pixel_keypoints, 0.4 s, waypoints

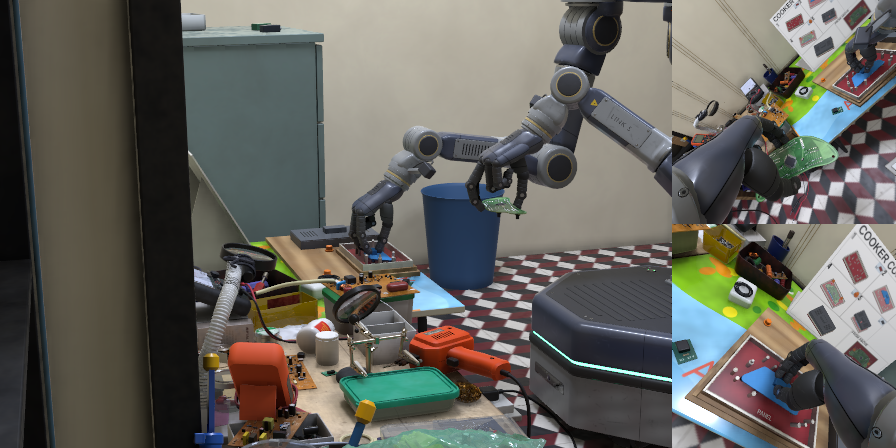R 77 48 2177, 2 97 23, -96 8 -27, 8, tips 15 36 124, 23 59 125, 6 59 125, -10 43 56, -22 41 51. L 290 -37 1891, -2 98 22, 100 0 10, 52, tips 15 -13 124, 23 -79 125, 6 -80 125, -10 -41 62, -22 -40 56. Base. Camera 903, -2 -97 -23

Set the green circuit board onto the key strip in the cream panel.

R535454501543537501529540500t500498500i500501500m500501500r499500500l500500500 L664368500676467500645467500t500496500i500502500m500501500r500500500l500500500 B500500500
